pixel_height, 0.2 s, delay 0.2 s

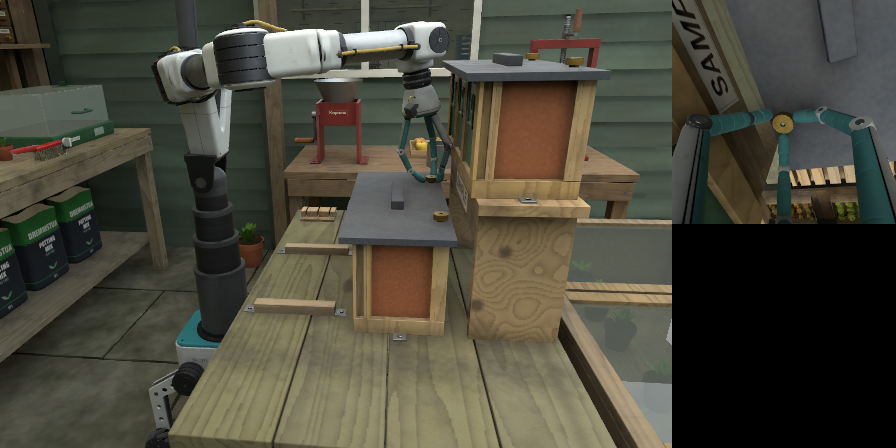R 210 294 1059, 19 98 2, -58 10 81, 29, tips 0 -22 199, 16 10 198, -18 11 199. Base. Camera 500, -1 36 93, 100 2 0

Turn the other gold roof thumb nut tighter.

R430176205500500500497t500504500i497498501m498502500 B500500500
